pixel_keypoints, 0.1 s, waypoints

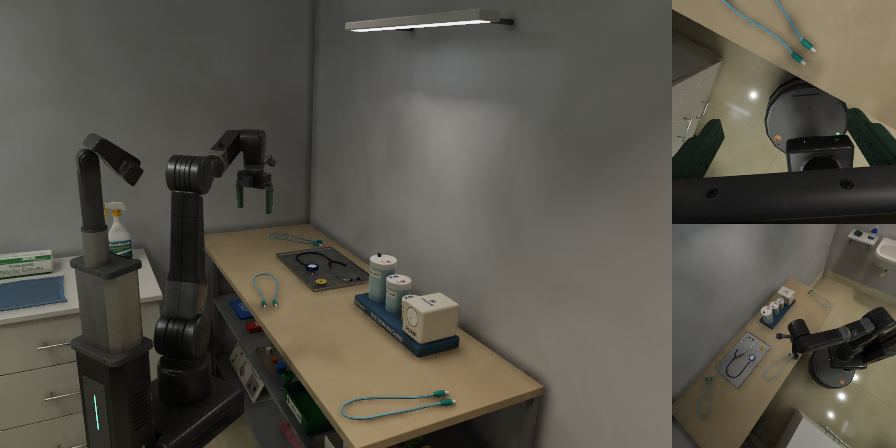R -276 -57 1754, -4 96 29, 86 18 -47, 110. Base. Camera 833, 4 -95 -29

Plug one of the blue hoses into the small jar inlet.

R418421500403469500433478500 B538533468
